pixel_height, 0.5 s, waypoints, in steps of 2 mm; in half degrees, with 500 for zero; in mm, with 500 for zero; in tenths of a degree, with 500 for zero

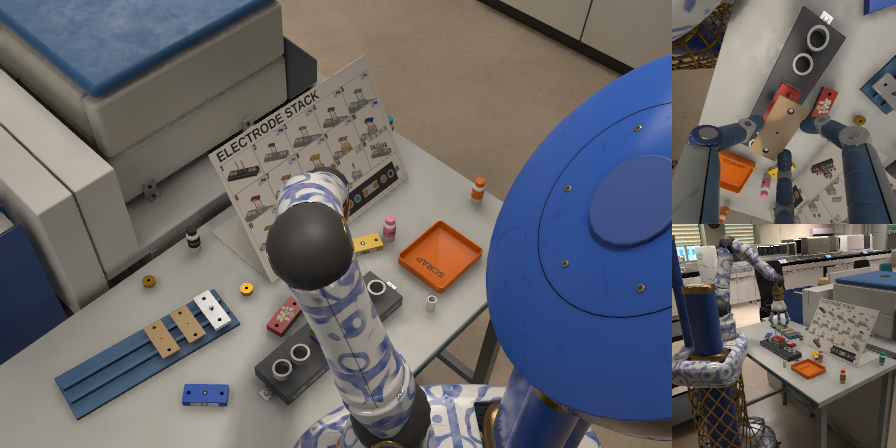R -12 1103 776, 1 100 -1, -70 2 71, 45, tips 0 -34 146, 25 14 146, -24 15 146. Base. Camera 2111, 0 77 64, 100 0 0

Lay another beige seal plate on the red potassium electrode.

R327298486491500500485t500505499i500497499m502495499 B500500500
